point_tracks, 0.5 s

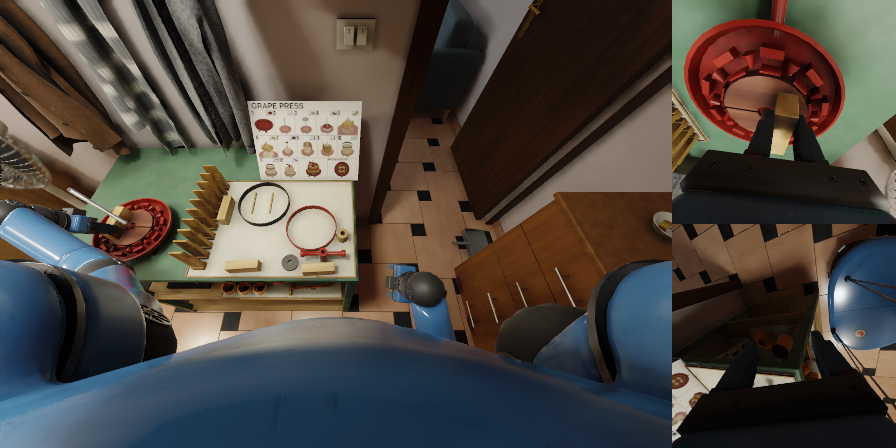R 179 178 706, -6 17 98, -8 98 -17, 74. L -755 16 737, 1 15 99, -100 -3 2, 29. Base. Head 0 61. Camera 760, 0 -49 -87
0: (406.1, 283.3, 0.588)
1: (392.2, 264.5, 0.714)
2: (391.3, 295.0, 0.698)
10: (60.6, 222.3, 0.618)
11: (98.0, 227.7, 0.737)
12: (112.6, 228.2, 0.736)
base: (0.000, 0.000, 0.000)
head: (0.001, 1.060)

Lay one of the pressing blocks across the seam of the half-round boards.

0: (406.2, 283.3, 0.588)
1: (392.3, 264.4, 0.714)
2: (391.4, 294.9, 0.698)
10: (61.5, 222.6, 0.620)
11: (97.1, 227.9, 0.739)
12: (114.9, 228.5, 0.738)
